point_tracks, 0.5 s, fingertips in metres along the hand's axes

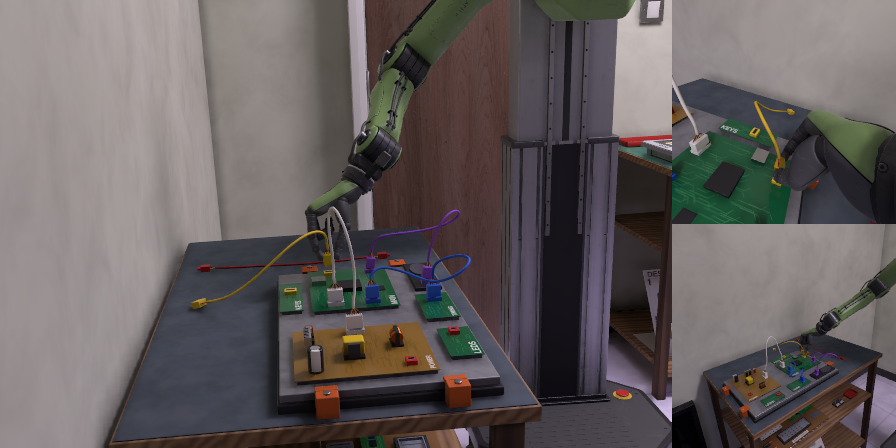R -13 53 1346, 5 99 -12, -100 4 -7, 4, tips 14 34 124, 15 62 126, 7 45 63, -10 43 56. Base. Camera 1271, -5 -96 -27
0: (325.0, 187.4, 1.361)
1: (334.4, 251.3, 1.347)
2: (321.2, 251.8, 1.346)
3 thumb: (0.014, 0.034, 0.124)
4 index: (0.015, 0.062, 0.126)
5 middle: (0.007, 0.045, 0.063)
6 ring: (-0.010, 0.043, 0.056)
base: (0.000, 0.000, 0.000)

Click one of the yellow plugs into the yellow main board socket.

0: (325.6, 191.5, 1.364)
1: (333.8, 255.3, 1.349)
2: (323.0, 255.8, 1.349)
3 thumb: (0.016, 0.053, 0.117)
4 index: (0.018, 0.042, 0.118)
